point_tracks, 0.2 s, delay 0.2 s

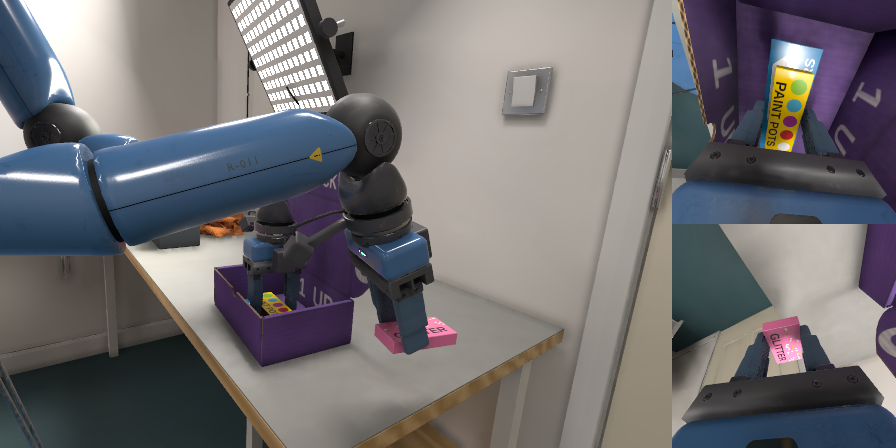R 75 118 445, 23 90 38, -37 -28 89, 44. L -107 144 664, -6 98 20, 85 -6 53, 53. Base. Camera 311, 7 -98 -20
0: (380.8, 232.7, 0.399)
1: (416.2, 340.8, 0.416)
2: (386.8, 312.0, 0.473)
10: (274.6, 239.4, 0.640)
11: (291.9, 303.6, 0.684)
12: (251.9, 311.0, 0.645)
base: (0.000, 0.000, 0.000)

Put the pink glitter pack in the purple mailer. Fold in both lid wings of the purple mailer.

0: (339.0, 226.6, 0.423)
1: (374.1, 324.5, 0.450)
2: (343.3, 302.0, 0.499)
10: (272.6, 197.1, 0.634)
11: (283.9, 265.3, 0.672)
12: (256.7, 268.7, 0.646)
